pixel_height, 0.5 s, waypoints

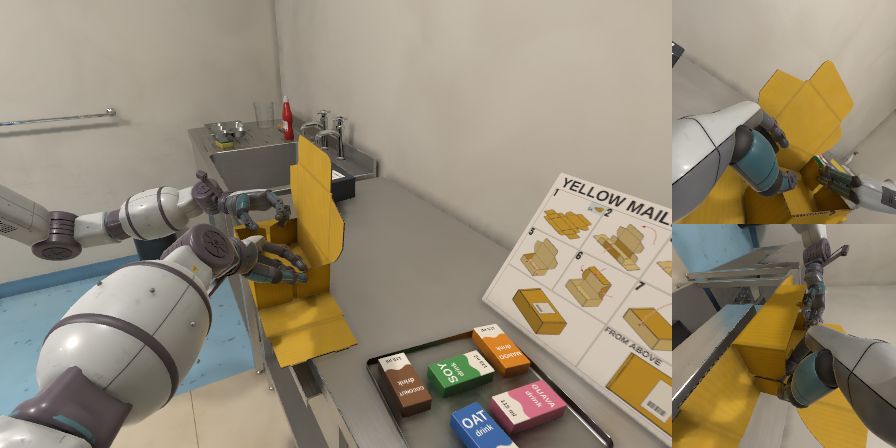R -90 454 646, 78 58 23, -29 0 96, 4, tips 17 45 153, 30 69 155, 5 70 153. L -184 433 850, 39 19 -90, -92 16 -37, 44, tips 21 -26 153, 30 -90 154, 6 -92 155. Base. Camera 523, -1 46 89, 100 2 0

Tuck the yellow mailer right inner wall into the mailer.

R277252141503496519532t503485500i500517499m500517501 L266225079499500501505t493505500i500500500m498500500 B500500500
